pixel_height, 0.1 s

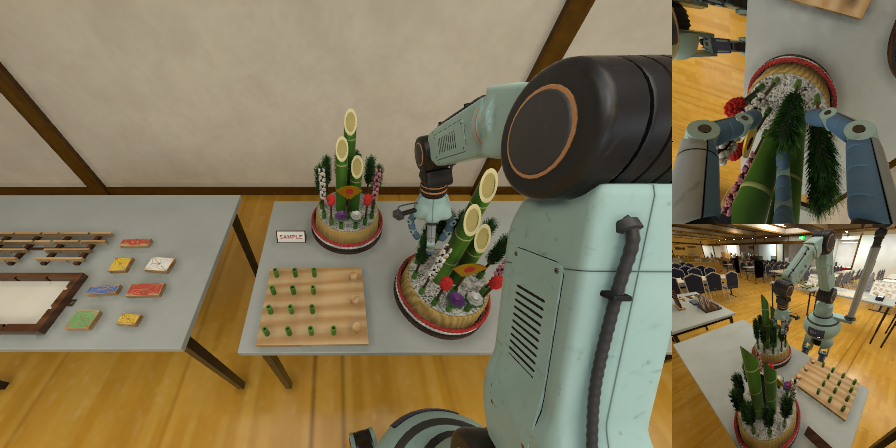R 253 530 431, 16 97 -17, 27 12 96, 56, tips 0 -36 146, 31 18 146, -31 17 146. Base. Camera 817, 0 73 68, 100 0 0

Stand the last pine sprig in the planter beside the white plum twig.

R429237295500500500502t500500500i502501500m500501500
